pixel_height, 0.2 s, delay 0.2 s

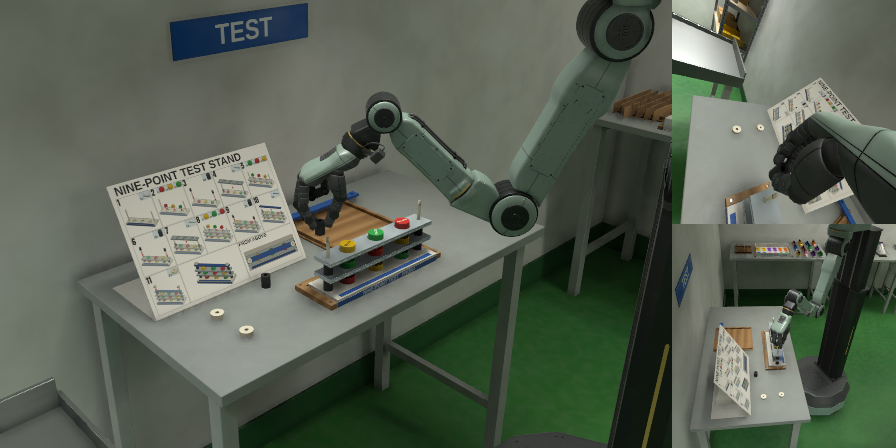R -30 660 1416, -1 100 -1, -100 -1 3, 11, tips 20 41 148, 31 71 150, 8 71 149, -14 52 67. Base. Camera 863, 0 43 90, 100 0 0

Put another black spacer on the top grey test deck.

R327217195500500499489t501510497i499494498m500495498r500499500 B500500500
